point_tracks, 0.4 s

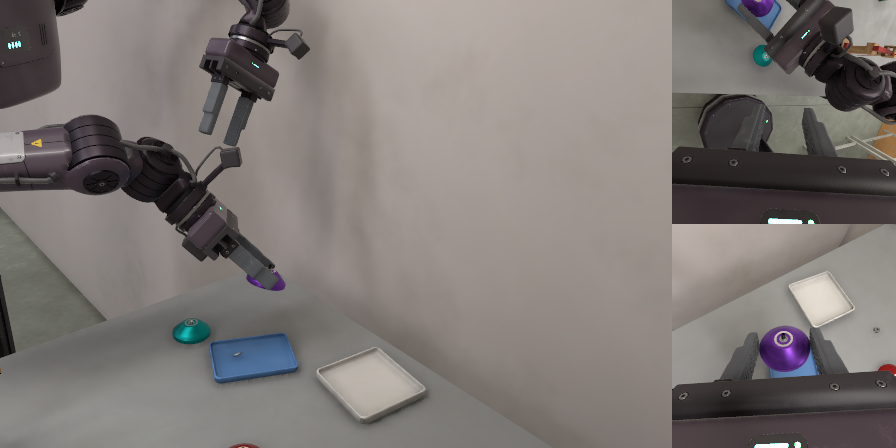R -98 67 791, 70 66 28, 18 22 -96, 54. L -170 -135 831, -32 95 -4, -54 -22 -81, 40. Camera 514, 6 -91 -41
0: (199.6, 214.1, 0.758)
1: (263.5, 263.5, 0.827)
2: (266.9, 279.4, 0.756)
10: (245.7, 54.4, 0.836)
11: (204.0, 123.4, 0.806)
12: (233.1, 137.8, 0.855)

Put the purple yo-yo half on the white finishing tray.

0: (248.8, 264.2, 0.751)
1: (321.6, 306.5, 0.800)
2: (318.1, 328.1, 0.738)
10: (245.9, 54.5, 0.836)
11: (204.1, 123.5, 0.806)
12: (233.2, 137.9, 0.855)
